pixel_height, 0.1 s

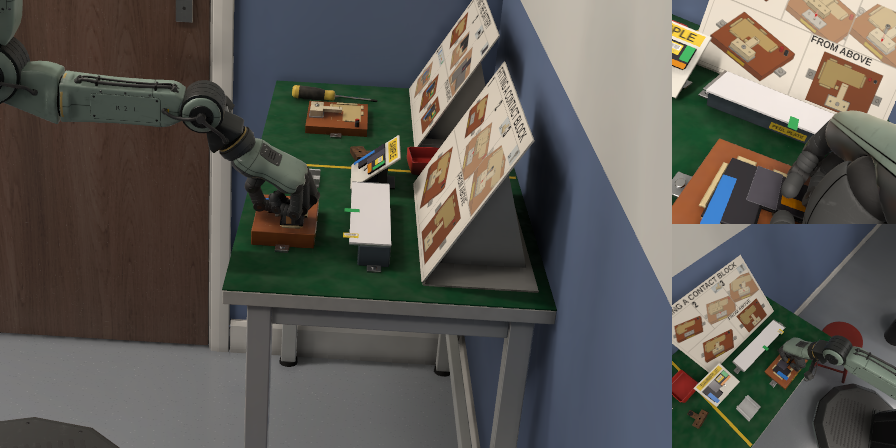R -49 829 1814, 6 97 25, 99 -2 -15, 5, tips 22 39 128, 24 74 131, 8 53 89, -13 48 80. Base. Camera 861, 2 42 91, 100 -5 0

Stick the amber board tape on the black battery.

R284213031500500500501t500500501i500501499m500500500r500500500 B500500500
